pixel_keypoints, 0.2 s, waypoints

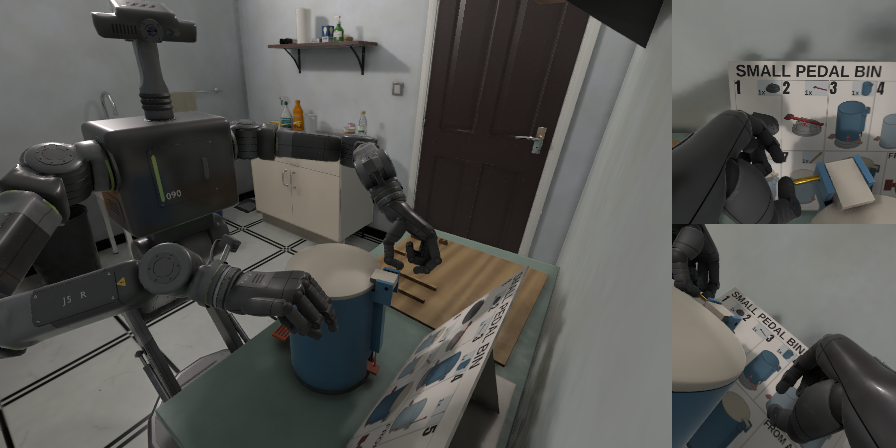R -19 152 465, 61 75 26, 77 -50 -38, 5, tips 15 33 124, 15 61 126, 7 44 74, -10 40 66, -21 39 59. L 130 92 584, -22 97 -13, -93 -17 32, 7, tips 17 -32 106, 18 -63 108, 6 -43 74, -10 -40 66, -21 -39 59. Base. Camera 1383, 1 -90 -44

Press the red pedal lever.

R431565500480657498491649502t500499500i500500500m500500500r500500500l500500501 L581481488559574489577580486t500500500i500500500m500500500r500500500l500500499 B500500500
